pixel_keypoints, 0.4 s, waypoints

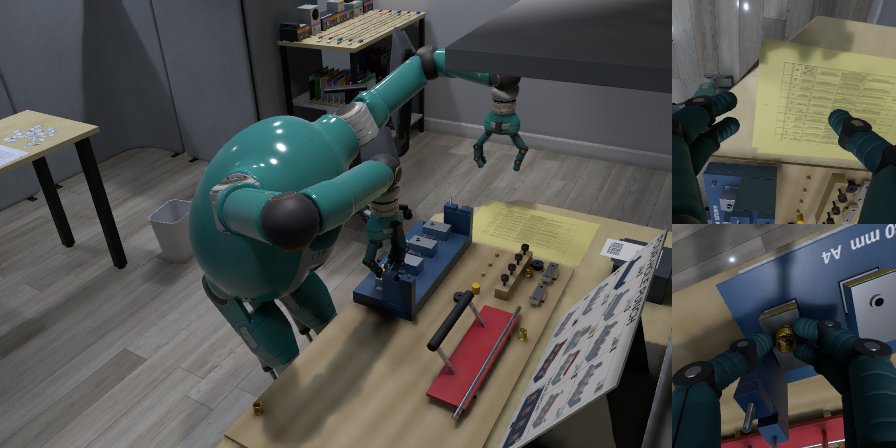R 109 97 1295, 7 85 52, 77 -37 51, 16, tips 0 -18 145, 12 15 146, -12 15 147. L 433 -161 1574, 7 86 51, 87 19 -45, 75, tips 0 46 145, 12 -46 146, -12 -46 146. Base. Camera 852, -7 -85 -52

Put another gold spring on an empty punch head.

R557458463550538462566524468t500495500i500506500m500507500 L664344500681412499643404501t500500500i500500500m500500500
